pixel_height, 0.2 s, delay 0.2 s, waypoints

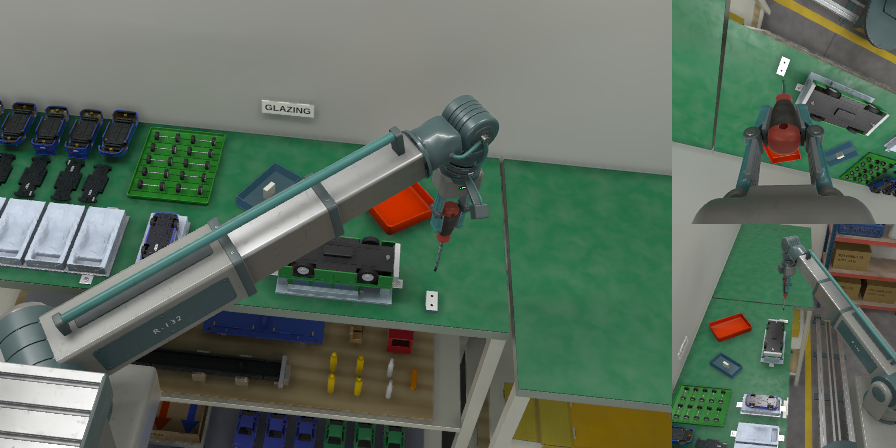R 258 1096 1003, 0 100 0, -95 0 -32, 28. Base. Camera 1337, 4 74 67, 100 -5 0

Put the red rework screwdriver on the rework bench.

R475243192500555499495 B500500500
